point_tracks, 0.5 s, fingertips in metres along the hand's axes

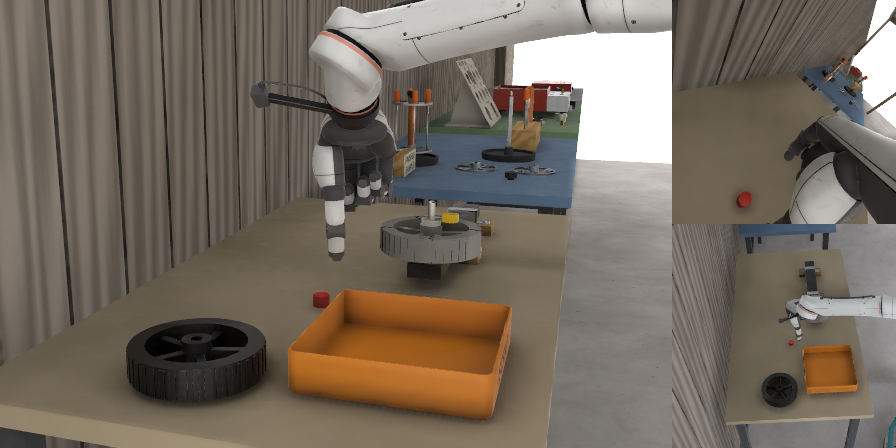R 3 13 1119, 0 97 24, 3 -24 97, 72, tips 21 1 177, 22 129 178, 9 62 106, -14 57 94, -30 56 85. Camera 382, 0 -97 -24
0: (337.1, 147.9, 1.090)
1: (335.9, 240.8, 1.075)
2: (337.8, 224.1, 1.164)
3 thumb: (0.021, 0.001, 0.177)
4 index: (0.022, 0.129, 0.178)
5 middle: (0.009, 0.062, 0.106)
6 ring: (-0.014, 0.057, 0.094)
7 little: (-0.030, 0.056, 0.085)

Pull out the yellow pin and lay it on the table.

0: (390.7, 114.6, 1.120)
1: (386.9, 202.2, 1.119)
2: (390.6, 193.1, 1.179)
3 thumb: (0.021, 0.022, 0.177)
4 index: (0.022, 0.107, 0.178)
5 middle: (0.009, 0.062, 0.105)
6 ring: (-0.014, 0.057, 0.093)
